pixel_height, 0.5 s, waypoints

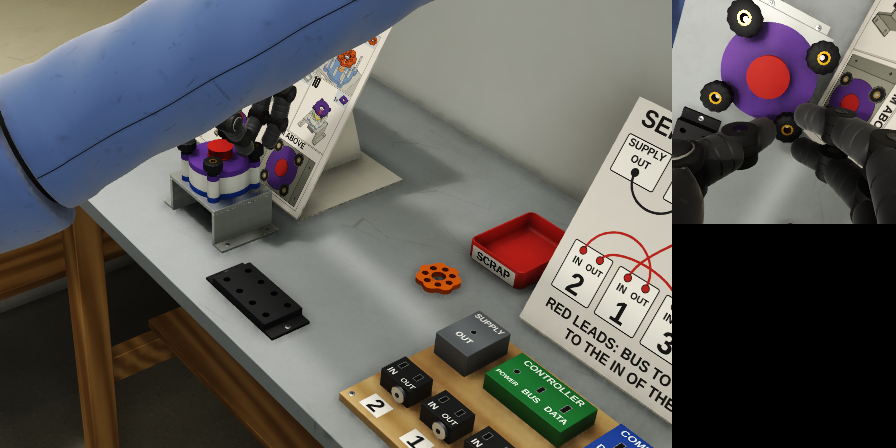R -72 697 1218, 0 100 1, 50 -1 86, 12, tips 0 -18 176, 15 17 178, -15 17 179. Camera 832, 3 56 83, 100 -5 0

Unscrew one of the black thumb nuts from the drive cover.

R252136133500466500488t500505498i500496499m500495498
